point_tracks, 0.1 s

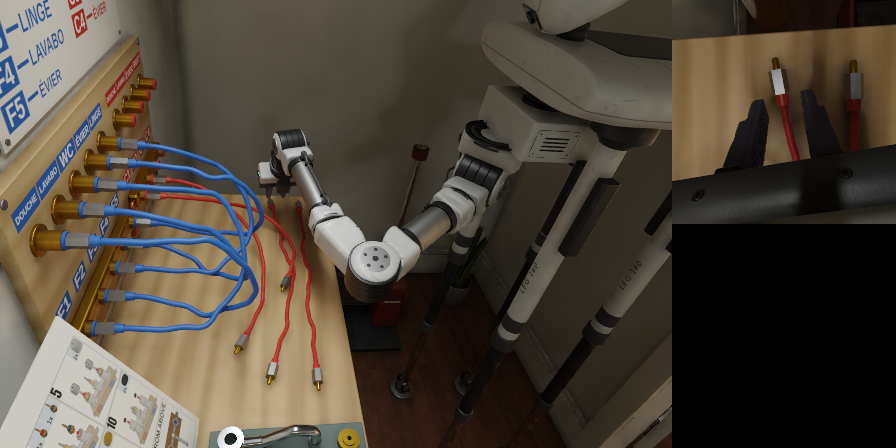R -162 -84 1154, -26 42 87, 94 -8 32, 29. Camera 709, 12 -79 -60
0: (281.5, 168.0, 1.049)
1: (265.7, 192.2, 1.146)
2: (283.8, 191.1, 1.162)

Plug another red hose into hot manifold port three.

0: (280.8, 169.2, 1.053)
1: (265.2, 193.2, 1.150)
2: (283.3, 192.1, 1.166)
